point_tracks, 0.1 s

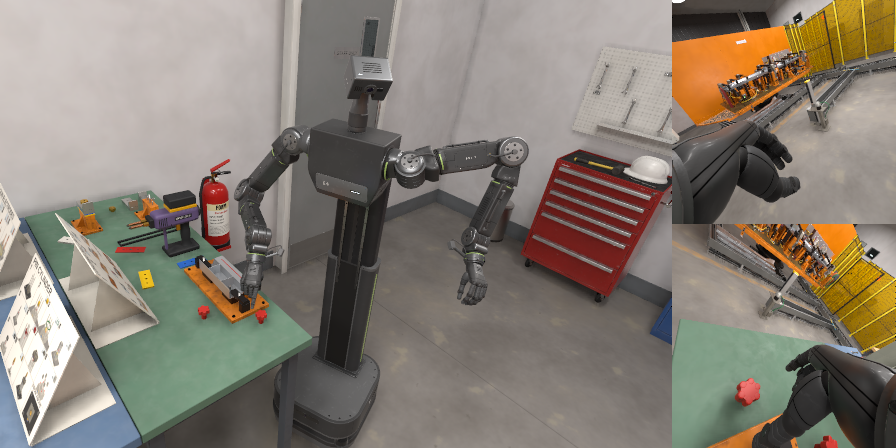R -268 243 1381, -10 87 48, -7 48 -88, 57, tips 13 -8 104, 13 86 105, 5 36 63, -8 34 55, -18 33 50. L 394 232 1286, -40 89 20, -23 -31 92, 18, tips 12 -24 105, 17 -55 105, 3 -54 105, -10 -55 102, -23 -56 92. Base. Camera 1009, 10 -87 -49
0: (254.8, 266.3, 1.323)
1: (257.4, 288.6, 1.414)
2: (251.9, 303.2, 1.347)
3: (0.013, -0.008, 0.104)
4: (0.013, 0.086, 0.105)
5: (0.005, 0.036, 0.063)
6: (-0.008, 0.034, 0.055)
7: (-0.018, 0.033, 0.050)
10: (479.8, 264.1, 1.261)
11: (458.4, 294.8, 1.303)
12: (464.6, 300.6, 1.268)
13: (0.012, -0.024, 0.105)
14: (0.017, -0.055, 0.105)
15: (0.003, -0.054, 0.105)
16: (-0.010, -0.055, 0.102)
17: (-0.023, -0.056, 0.092)
base: (0.000, 0.000, 0.000)

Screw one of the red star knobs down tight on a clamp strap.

0: (257.6, 272.3, 1.328)
1: (259.6, 295.1, 1.415)
2: (255.1, 307.9, 1.356)
3: (0.013, 0.000, 0.105)
4: (0.013, 0.079, 0.106)
10: (479.8, 264.1, 1.261)
11: (458.4, 294.8, 1.303)
12: (464.7, 300.7, 1.268)
14: (0.017, -0.055, 0.106)
